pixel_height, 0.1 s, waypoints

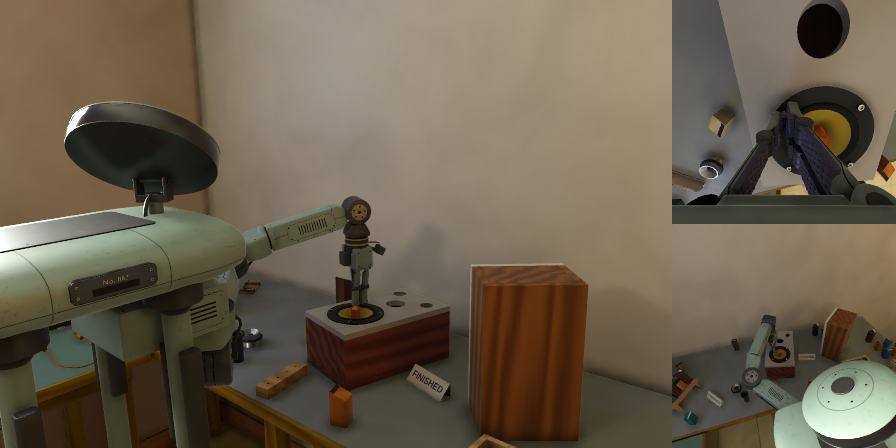R 45 527 1483, 0 100 0, 44 0 -90, 6. Base. Camera 701, -1 21 98, 100 3 0

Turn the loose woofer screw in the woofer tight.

R357296173500557500494 B500500500
